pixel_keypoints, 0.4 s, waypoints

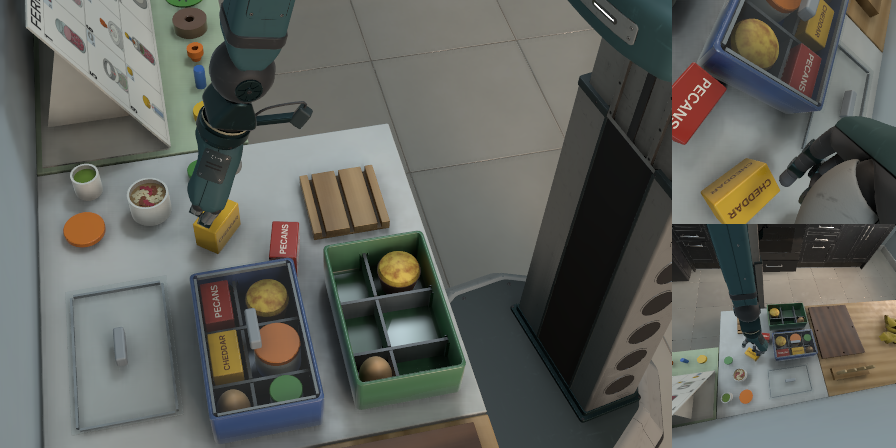R -163 -41 1284, -15 12 98, -34 93 -17, 37, tips 15 11 124, 15 82 126, 7 44 74. Camera 1076, 0 -62 -78

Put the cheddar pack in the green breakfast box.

R367406505395432503361476500i500501500m500500500
